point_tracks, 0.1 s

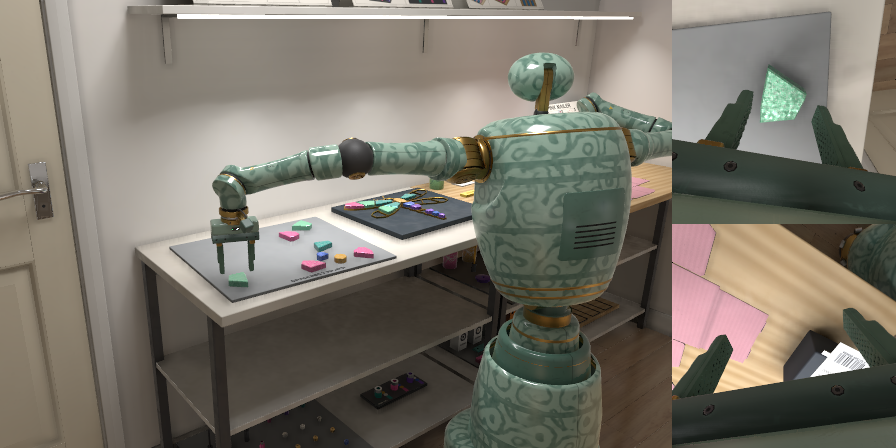R 832 -186 2053, -1 95 33, -19 32 -93, 110. L -243 105 1488, 0 95 32, -96 8 -26, 60. Base. Camera 638, 0 -95 -32
0: (586.2, 132.6, 2.013)
1: (577.5, 163.5, 2.113)
2: (584.9, 172.6, 1.992)
10: (233.3, 219.3, 1.449)
11: (219.3, 267.4, 1.477)
12: (251.9, 264.1, 1.498)
base: (0.000, 0.000, 0.000)

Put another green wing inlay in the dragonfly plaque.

0: (586.2, 132.6, 2.013)
1: (577.6, 163.4, 2.113)
2: (584.9, 172.5, 1.992)
10: (233.3, 219.4, 1.450)
11: (219.3, 267.5, 1.478)
12: (251.9, 264.3, 1.498)
